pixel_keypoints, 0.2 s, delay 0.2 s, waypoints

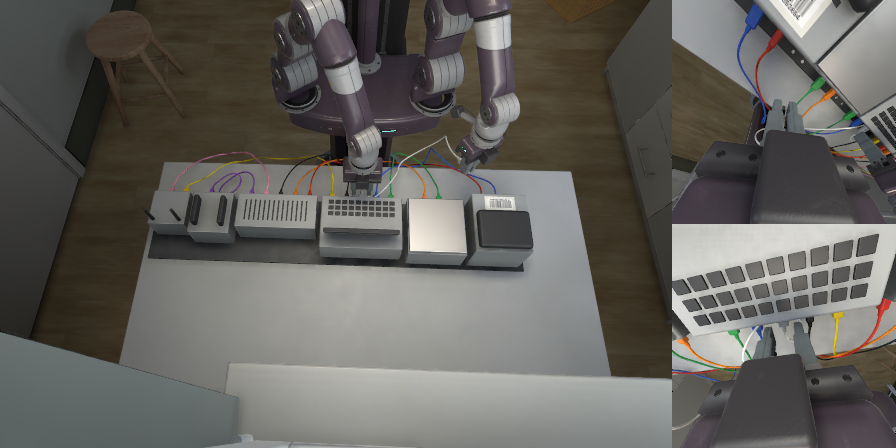R 68 -93 1213, 3 42 91, -100 -3 4, 28. L 333 -146 1157, -4 42 90, -87 42 -24, 8. Base. Camera 1139, -2 -41 -91

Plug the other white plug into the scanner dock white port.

R516390458530431456512432461 L625380485598424480605423481 B500500500
